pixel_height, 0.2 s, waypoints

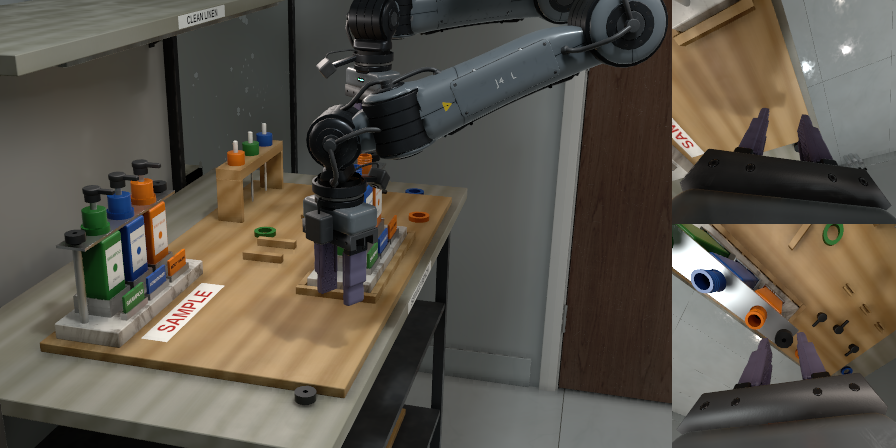R 62 381 1482, 0 100 0, -58 0 82, 37. L 4 479 1071, 1 100 1, 66 0 -75, 42. Base. Camera 580, 0 34 94, 100 0 0

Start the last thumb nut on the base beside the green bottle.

R371139199 L324319080499472501500 B500500500
